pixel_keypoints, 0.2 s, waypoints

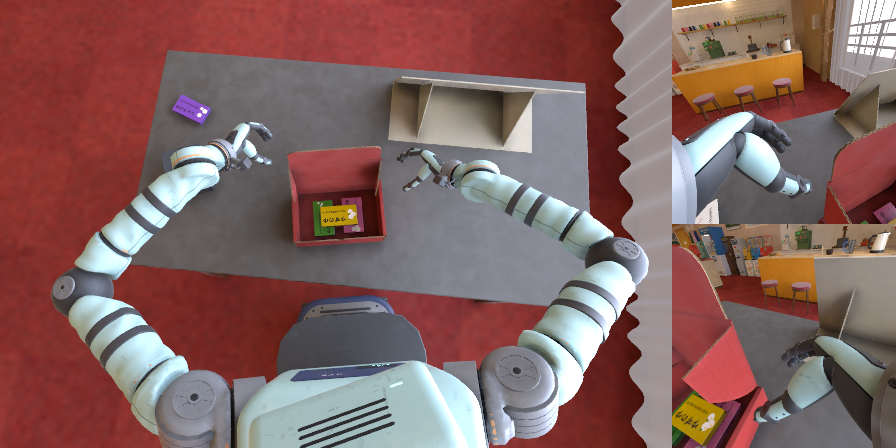R 171 -128 994, -69 32 65, -8 -93 36, 70, tips 12 -2 105, 17 81 106, 3 80 105. L -155 -176 893, 59 13 80, 8 97 -22, 46, tips 12 -2 104, 18 -61 105, 3 -60 105. Base. Camera 1886, -2 -21 -98

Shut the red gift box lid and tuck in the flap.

R609389500572450496566401506t500500500i500500500m500500500 L406326443441380464440343463t500500500i500504500m500504500 B500500500
